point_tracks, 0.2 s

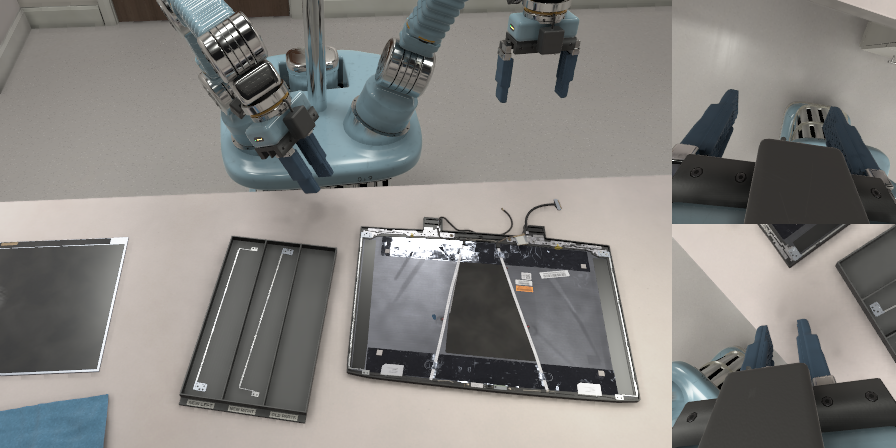R -30 -70 909, 48 73 49, -51 68 -52, 28. L 322 -220 994, 4 80 60, -99 9 -6, 90. Camera 716, -1 -63 -78
0: (272.9, 110.6, 0.850)
1: (323.3, 166.2, 0.921)
2: (306.4, 186.6, 0.896)
10: (543.0, 16.1, 0.922)
11: (498.1, 92.1, 0.990)
12: (563.2, 86.7, 0.997)

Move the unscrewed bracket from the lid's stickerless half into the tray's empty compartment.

0: (281.2, 128.5, 0.842)
1: (337.1, 177.5, 0.912)
2: (324.6, 199.9, 0.885)
